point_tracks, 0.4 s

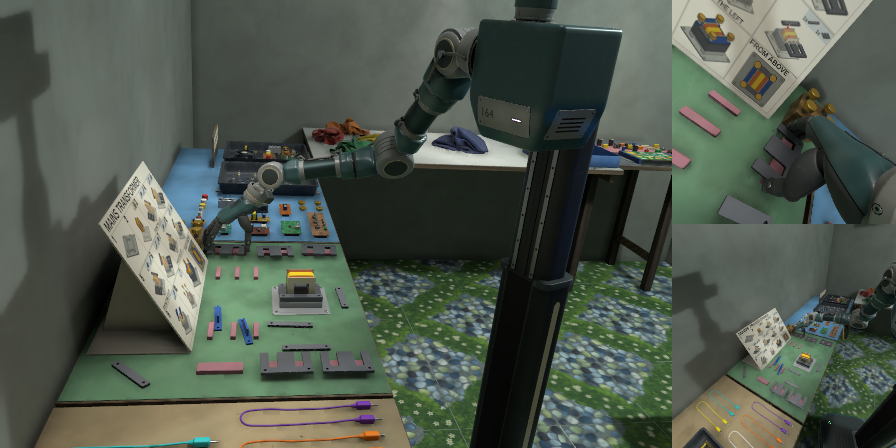R -279 61 1544, -6 93 36, -98 1 -19, 90, tips 21 8 125, 21 113 121, 3 112 125, -13 111 120, -30 109 99. Base. Camera 644, 7 -93 -35
0: (230.8, 203.3, 1.501)
1: (251.6, 245.3, 1.554)
2: (209.8, 246.0, 1.533)
3: (0.021, 0.008, 0.125)
4: (0.021, 0.113, 0.121)
5: (0.003, 0.112, 0.125)
6: (-0.013, 0.111, 0.120)
7: (-0.030, 0.109, 0.099)
base: (0.000, 0.000, 0.000)

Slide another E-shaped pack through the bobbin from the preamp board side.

0: (235.4, 192.1, 1.483)
1: (252.1, 235.1, 1.534)
2: (217.6, 235.3, 1.517)
3: (0.021, 0.024, 0.124)
4: (0.021, 0.107, 0.123)
7: (-0.031, 0.110, 0.098)
base: (0.000, 0.000, 0.001)
